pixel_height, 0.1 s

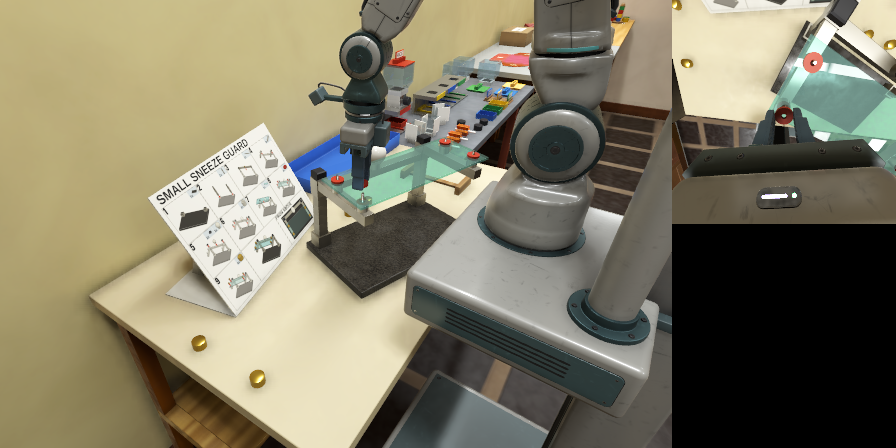R 39 364 686, -2 100 3, 35 -2 94, 26. Base. Camera 630, -1 56 83, 100 2 0

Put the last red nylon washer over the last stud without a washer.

R362185251500500500475
